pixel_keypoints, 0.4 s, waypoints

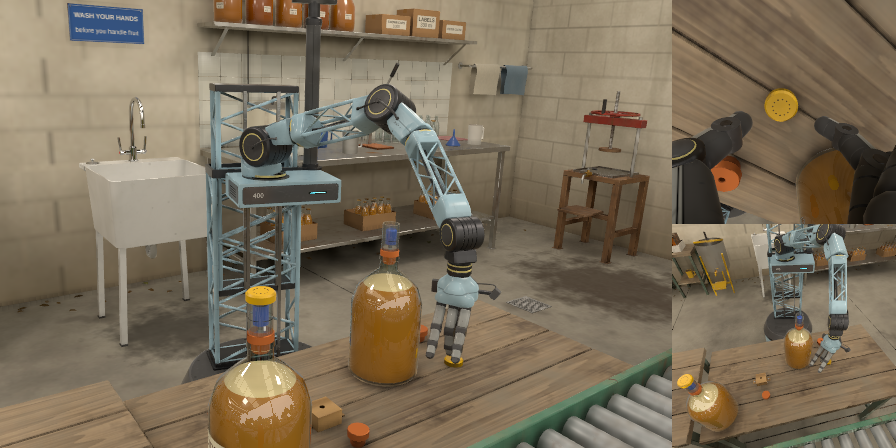R 298 292 1518, -2 97 24, -40 22 -89, 69, tips 0 -48 176, 30 125 157, 0 45 178, -30 123 159. Camera 1428, 4 -97 -26

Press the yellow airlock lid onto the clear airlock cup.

R618628509619685506612704511t500505500i500500500m500496500r500502498
